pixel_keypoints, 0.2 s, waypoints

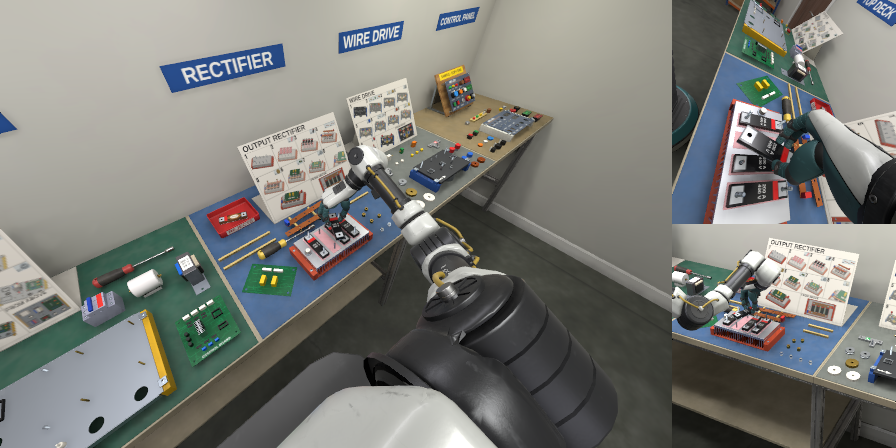R -6 -13 787, -5 68 73, -96 16 -22, 23, tips 15 28 124, 24 65 126, 6 65 125, -10 42 56, -22 42 51. Base. Head -40 48. Camera 698, 0 -67 -74

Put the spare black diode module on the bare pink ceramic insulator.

R489454494492494495485499492t502521494i499489497m499491497r500500500l500500500 B500500500
